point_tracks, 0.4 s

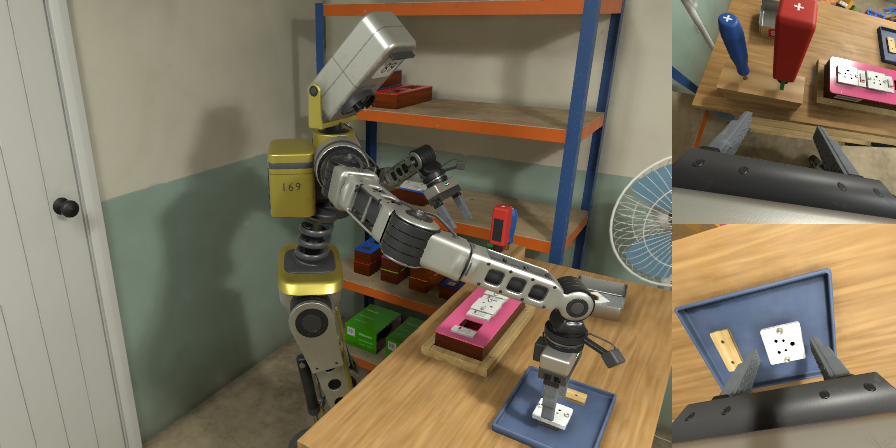R 397 320 1007, 0 94 35, -58 29 -76, 70. L 349 -9 1565, 49 87 -8, -62 28 -73, 86. Base. Camera 715, -1 -93 -36
0: (562.8, 342.7, 0.965)
1: (560.3, 386.8, 1.041)
2: (546.4, 413.1, 0.973)
10: (437.2, 183.1, 1.574)
11: (450.0, 225.1, 1.526)
12: (467.2, 214.6, 1.603)
base: (0.000, 0.000, 0.000)

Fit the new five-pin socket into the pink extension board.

0: (561.8, 351.5, 0.970)
1: (559.5, 394.8, 1.047)
2: (545.7, 421.5, 0.978)
10: (437.1, 183.1, 1.574)
11: (449.8, 225.1, 1.526)
12: (467.1, 214.6, 1.603)
